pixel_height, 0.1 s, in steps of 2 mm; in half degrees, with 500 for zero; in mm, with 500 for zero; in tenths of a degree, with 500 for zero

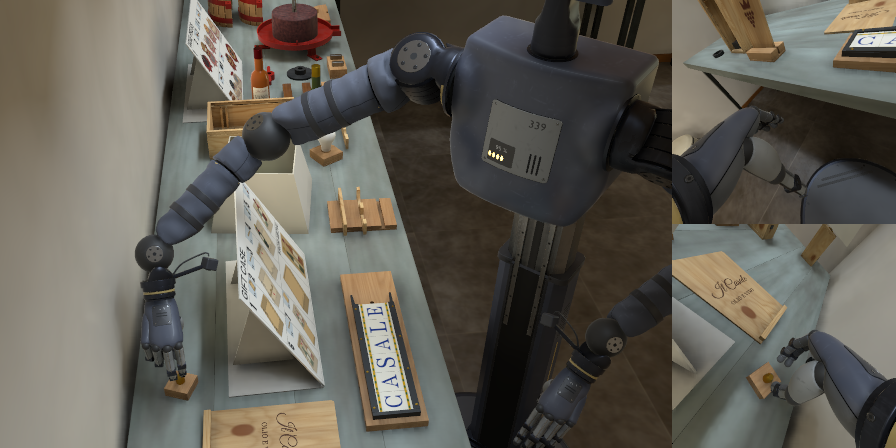R -309 1101 990, 0 100 0, 20 0 -98, 32, tips 15 24 124, 24 70 125, 6 71 125, -10 40 66, -21 39 60. L 382 1189 921, -27 95 16, 53 1 85, 96, tips 15 12 123, 21 -106 124, 4 -106 125, -12 -107 122, -28 -104 102. Base. Camera 1960, 0 61 79, 100 0 0

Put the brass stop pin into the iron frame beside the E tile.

R177370417500500500499t500500500i500500500m500500500r500500500l501500500 L531420386
